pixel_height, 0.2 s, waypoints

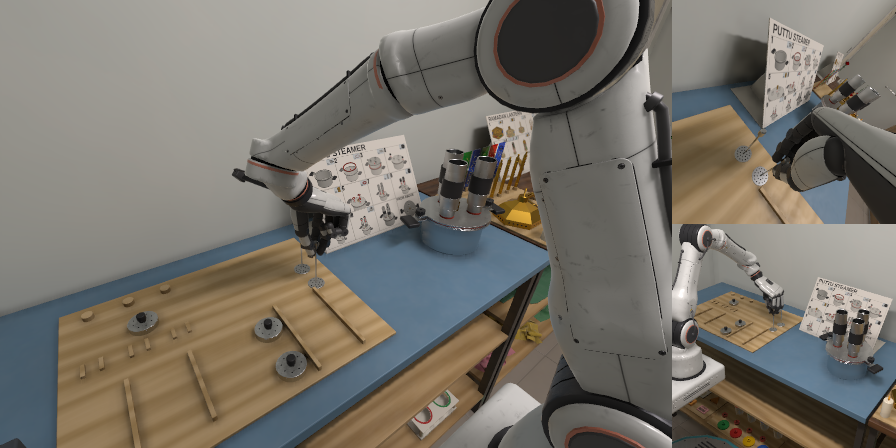R -43 449 653, 0 100 0, 56 0 83, 0, tips 22 56 177, 33 77 178, 9 75 178, -14 57 94, -30 56 84. Base. Camera 571, 1 50 86, 100 -2 0

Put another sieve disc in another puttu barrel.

R313246125t500502499i500499499m500499500r500500499l500500500 B500500500
